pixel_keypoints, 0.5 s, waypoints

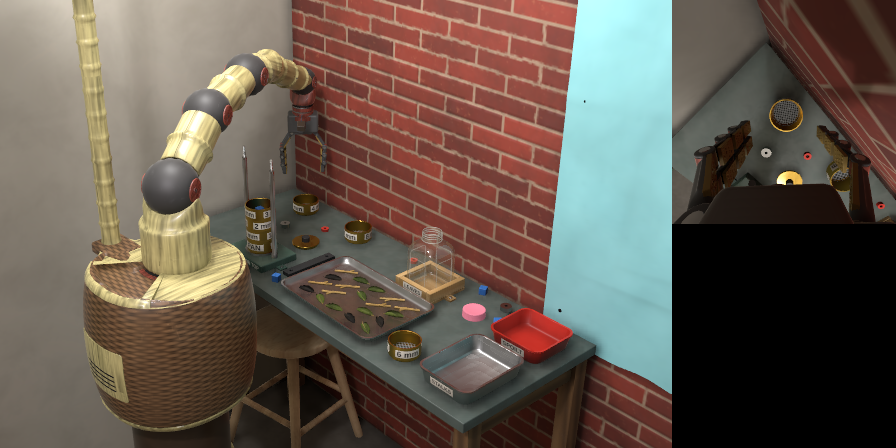R -100 -174 2892, 0 90 44, 100 -1 2, 102. Base. Camera 2046, 0 -89 -45

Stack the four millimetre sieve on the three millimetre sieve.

R468409516449463516489461517 B500500500
